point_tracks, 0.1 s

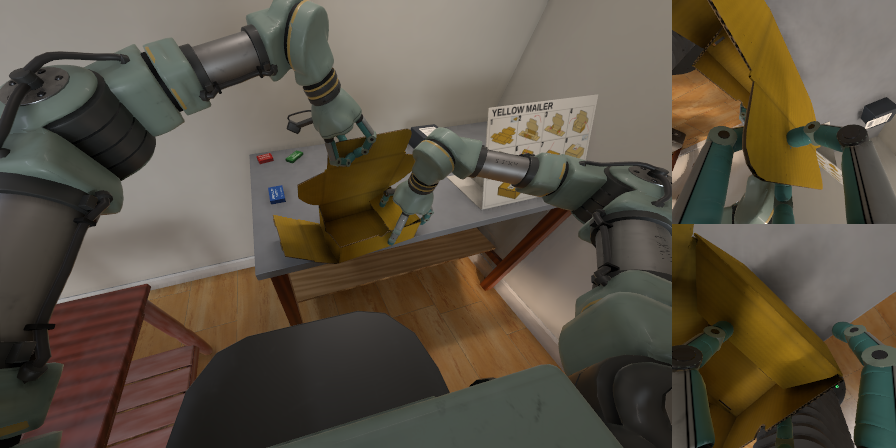R 176 -8 626, -8 52 85, 55 73 -40, 122, tips 0 -70 147, 59 33 147, -59 36 147. L 42 -149 500, 40 49 77, -38 -68 63, 1, tips 0 12 131, 6 -4 129, -5 -4 129. Base. Camera 504, 0 -68 -73
0: (414.4, 192.6, 0.524)
1: (382.0, 202.4, 0.654)
2: (415.8, 239.4, 0.598)
3: (0.000, -0.070, 0.147)
4: (0.059, 0.033, 0.147)
5: (-0.059, 0.036, 0.147)
10: (331.8, 108.9, 0.408)
11: (352.0, 154.0, 0.507)
12: (356.1, 158.7, 0.494)
13: (0.000, 0.012, 0.131)
14: (0.006, -0.004, 0.129)
15: (-0.005, -0.004, 0.129)
base: (0.000, 0.000, 0.000)

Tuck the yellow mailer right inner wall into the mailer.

0: (410.7, 190.8, 0.538)
1: (381.9, 206.0, 0.668)
2: (415.9, 239.7, 0.596)
3: (0.000, -0.068, 0.147)
4: (0.058, 0.034, 0.148)
5: (-0.059, 0.034, 0.147)
10: (332.1, 110.8, 0.411)
11: (352.0, 155.3, 0.510)
12: (356.6, 160.5, 0.495)
13: (0.000, -0.003, 0.119)
14: (-0.011, 0.006, 0.113)
15: (0.011, 0.007, 0.112)
